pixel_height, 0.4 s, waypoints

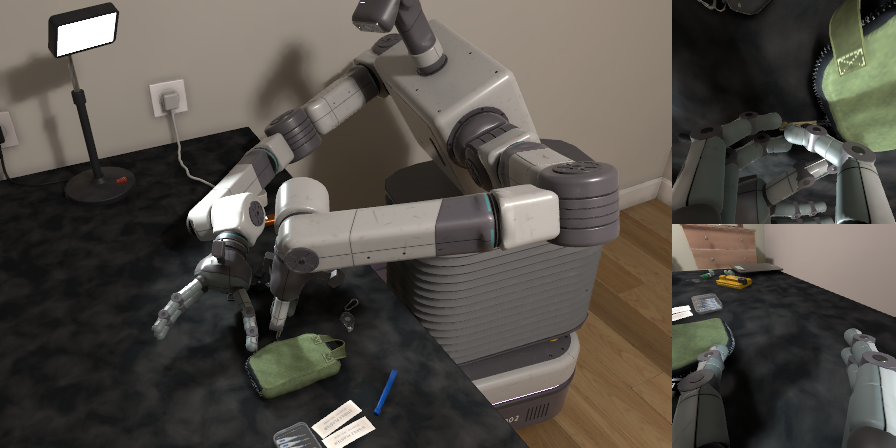R -205 727 737, -14 31 -94, -99 -11 11, 126, tips 0 -73 146, 12 74 147, -12 74 147. L -93 740 792, -19 97 12, -17 9 -98, 0, tips 0 9 129, 12 -11 132, -12 1 128. Camera 765, 0 57 82, 100 0 0

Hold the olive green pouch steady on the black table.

R209341032500501501499t500497499i500500500m500500500 L281317024500500500501t500491494i500511494m500502498
